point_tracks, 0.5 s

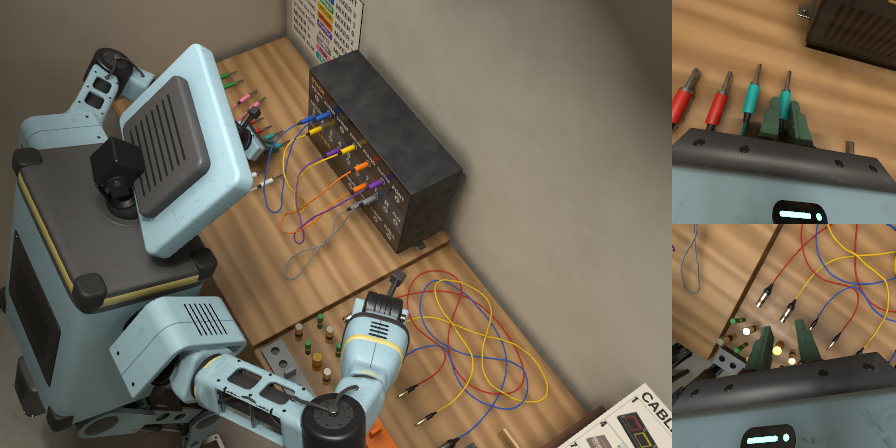R 92 207 1469, 3 19 98, 97 22 -7, 30. L -182 -222 1918, 57 6 82, 53 73 -42, 12. Base. Camera 1519, 5 -54 -84
0: (378.8, 314.2, 1.352)
1: (365.7, 314.7, 1.471)
2: (387.8, 319.9, 1.468)
10: (242.8, 138.9, 1.819)
11: (274.2, 149.5, 1.911)
12: (268.7, 141.8, 1.924)
base: (0.000, 0.000, 0.000)

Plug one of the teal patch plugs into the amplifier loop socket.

0: (378.8, 314.2, 1.352)
1: (365.7, 314.7, 1.471)
2: (387.8, 320.0, 1.468)
10: (225.2, 143.8, 1.793)
11: (256.9, 152.8, 1.887)
12: (253.4, 147.9, 1.896)
